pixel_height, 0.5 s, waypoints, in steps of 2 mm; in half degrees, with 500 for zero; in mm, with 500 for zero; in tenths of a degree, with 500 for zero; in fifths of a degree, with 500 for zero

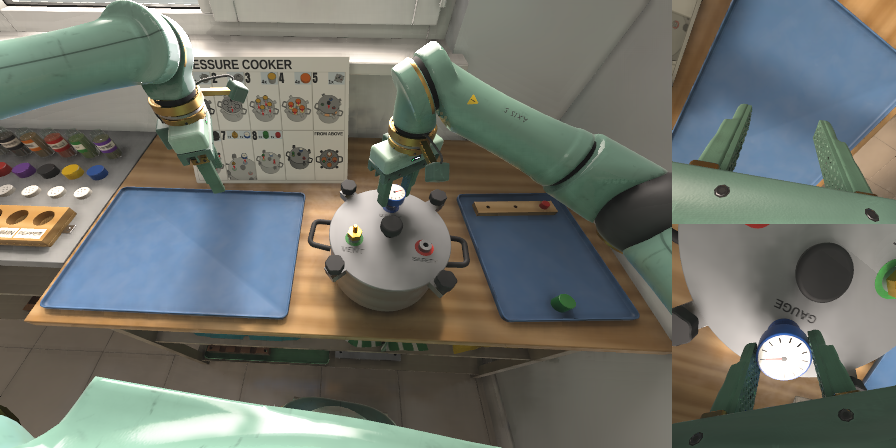R 112 378 343, -1 100 0, -87 0 -49, 42. L -221 342 361, 1 100 1, 31 1 -95, 56. Base. Head 8 54. Camera 1315, 0 81 59, 100 0 0

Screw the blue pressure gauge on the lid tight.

R394193469500418501515 L216173487500500500500 B500500500
